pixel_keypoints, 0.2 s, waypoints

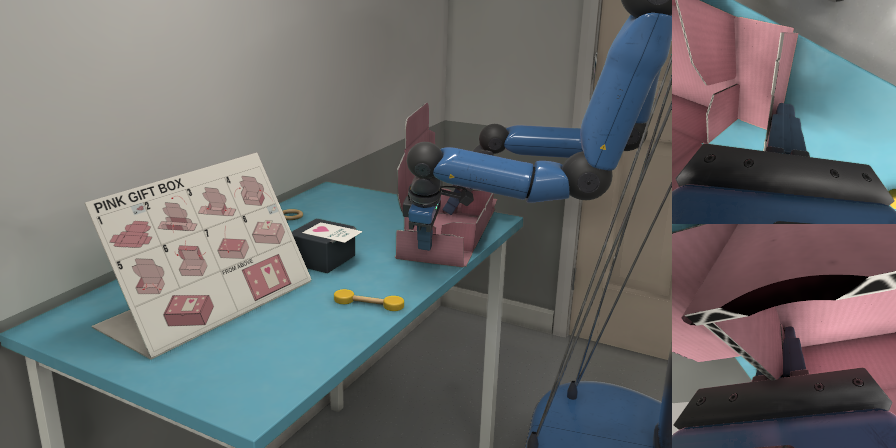R 303 -43 2016, -43 77 47, -35 34 -87, 6. L 199 44 1695, 7 78 62, -33 60 -73, 0. Base. Camera 697, -2 -94 -35

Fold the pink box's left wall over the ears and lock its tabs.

R635430503613482501612486505 L588478510586547508589535511 B500500500
